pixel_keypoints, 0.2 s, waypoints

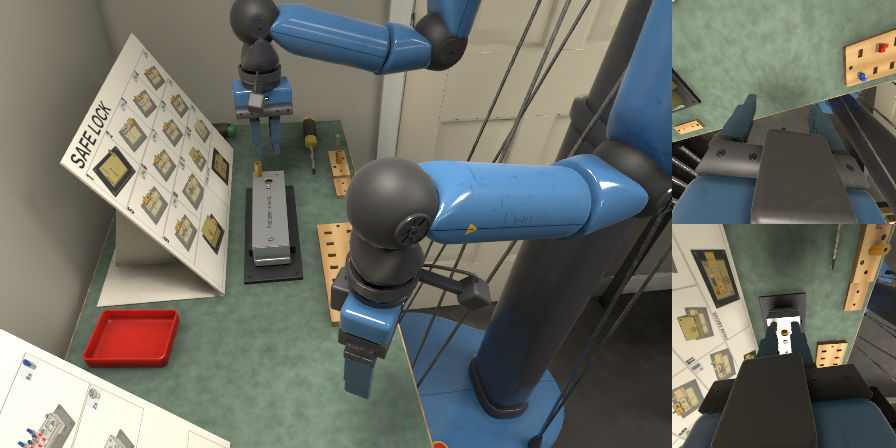R -126 -141 840, -2 74 67, 97 -14 19, 21. L 40 149 527, -2 74 67, 37 -61 70, 75. Base. Camera 575, 2 -74 -67

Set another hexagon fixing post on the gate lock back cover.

R441284518435381510454371522 L544589500546643500520744500 B500500500
